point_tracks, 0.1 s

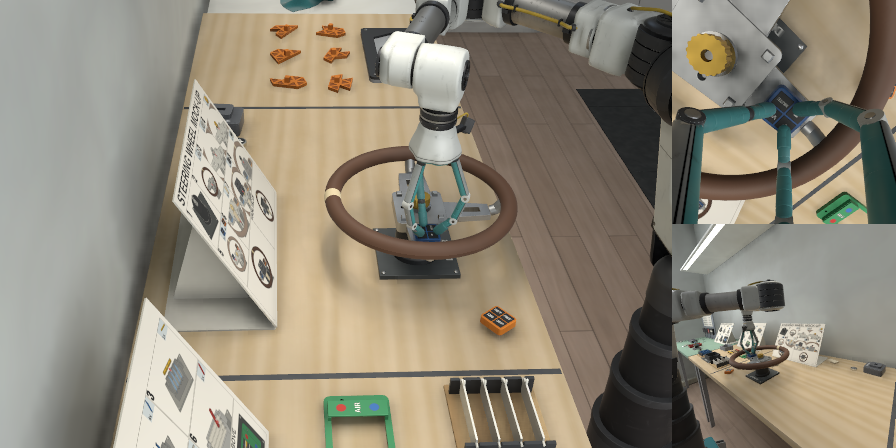R 158 5 1434, -2 82 57, 26 56 -79, 20, tips 0 -17 199, 15 9 199, -14 8 199. Base. Camera 957, 2 -82 -58
0: (432.1, 166.3, 1.366)
1: (422.1, 219.4, 1.450)
2: (430.1, 232.5, 1.419)
3: (0.000, -0.017, 0.199)
4: (0.015, 0.009, 0.199)
5: (-0.014, 0.008, 0.199)
base: (0.000, 0.000, 0.000)

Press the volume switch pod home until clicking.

0: (431.8, 172.2, 1.373)
1: (421.4, 224.0, 1.460)
2: (430.1, 238.5, 1.424)
3: (0.000, -0.019, 0.200)
4: (0.015, 0.010, 0.199)
5: (-0.016, 0.010, 0.199)
